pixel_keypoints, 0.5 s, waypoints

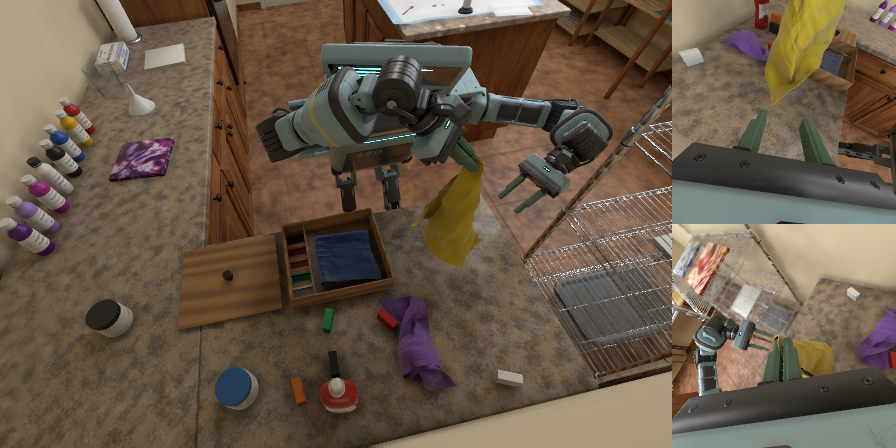R 255 -112 596, 75 51 41, -49 86 -18, 2. L 456 -58 833, -69 67 28, -47 -71 52, 45. Base. Camera 1763, -5 -57 -82

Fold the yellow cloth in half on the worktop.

R594347500637404499633414501 L713416499664453500682478500 B500500500
